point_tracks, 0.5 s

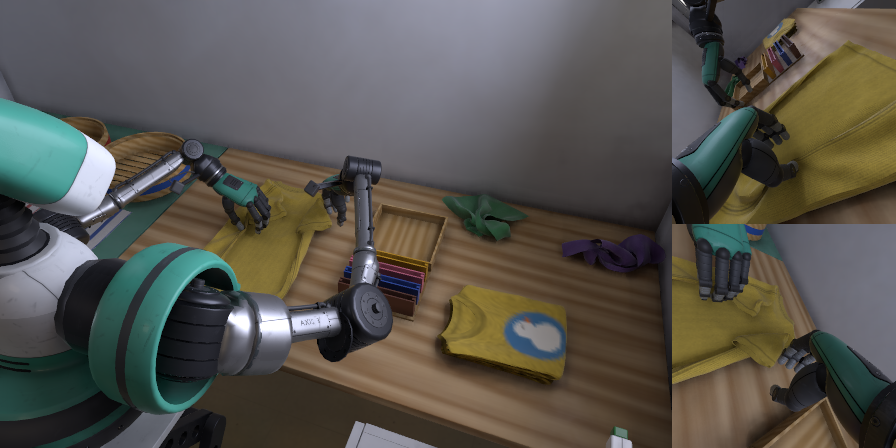R 0 -22 1227, 2 74 67, -40 -61 68, 34, tips 15 22 124, 21 71 126, 4 71 125, -12 72 122, -27 74 109. L -209 7 1259, 16 78 60, -93 -9 37, 35, tips 15 -22 124, 21 -72 125, 4 -72 125, -13 -72 122, -27 -74 109. Base. Camera 1680, -3 -76 -65
0: (333.7, 172.9, 1.147)
1: (339.5, 220.7, 1.209)
2: (330.4, 207.0, 1.246)
3: (0.015, 0.022, 0.124)
4: (0.021, 0.071, 0.126)
5: (0.004, 0.071, 0.125)
6: (-0.012, 0.072, 0.122)
7: (-0.027, 0.074, 0.109)
10: (234.5, 184.8, 1.186)
11: (238.7, 224.7, 1.269)
12: (258.4, 226.7, 1.248)
13: (0.015, -0.022, 0.124)
14: (0.021, -0.072, 0.125)
15: (0.004, -0.072, 0.125)
16: (-0.013, -0.072, 0.122)
17: (-0.027, -0.074, 0.109)
base: (0.000, 0.000, 0.000)

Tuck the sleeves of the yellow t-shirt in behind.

0: (333.7, 172.9, 1.146)
1: (339.5, 220.7, 1.209)
2: (330.3, 207.0, 1.246)
5: (0.004, 0.071, 0.124)
10: (242.3, 186.3, 1.179)
11: (246.2, 226.2, 1.261)
12: (265.8, 228.3, 1.241)
15: (0.005, -0.072, 0.125)
